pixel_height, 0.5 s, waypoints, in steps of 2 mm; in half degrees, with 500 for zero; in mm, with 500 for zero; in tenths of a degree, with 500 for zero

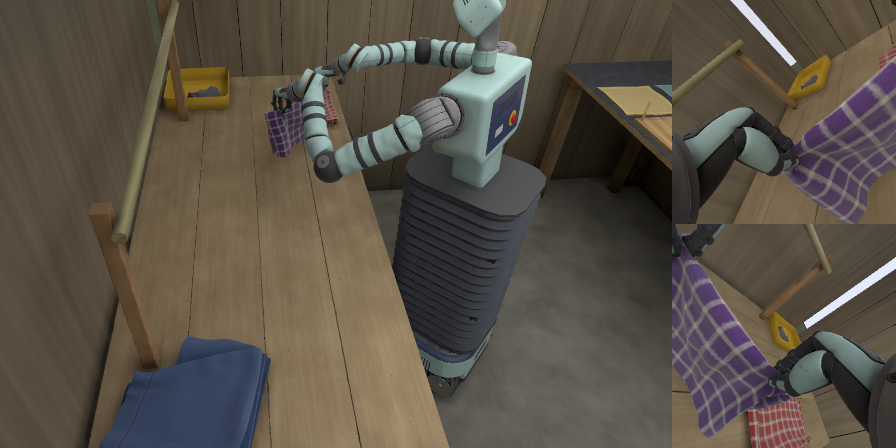R -36 869 1729, -21 97 16, -88 -26 40, 0, tips 14 29 105, 18 41 105, 4 41 105. L -155 872 1572, -19 97 16, 79 25 -56, 0, tips 12 -26 104, 18 -38 104, 3 -38 105. Base. Camera 1893, 2 66 75, 100 -4 0

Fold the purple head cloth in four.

R316089512500500500500t505538478i496474485m500487492 L279110511499500500500t506461479i496523485m502514491 B552382620
